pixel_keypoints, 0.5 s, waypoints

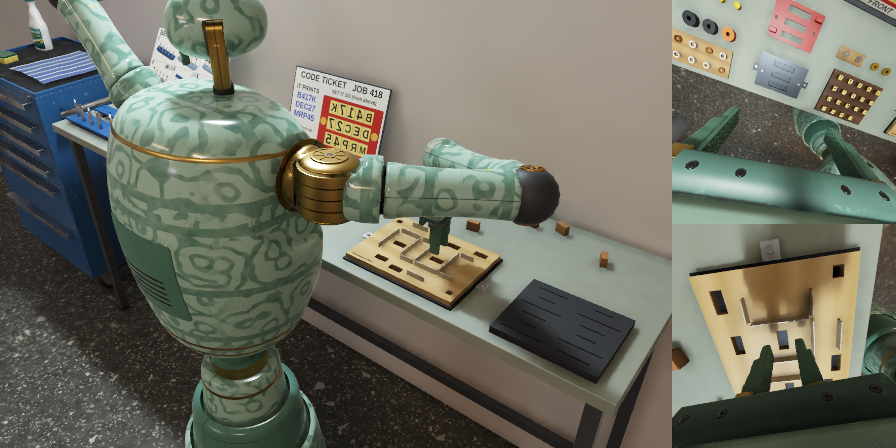R 226 45 1306, 3 84 54, -58 45 -68, 29. L -340 -410 1514, 4 84 54, 83 28 -49, 110. Base. Camera 1692, -3 -84 -54

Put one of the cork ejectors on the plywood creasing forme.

R585398615583457611581472609 L359187500385265500349254500 B500500500
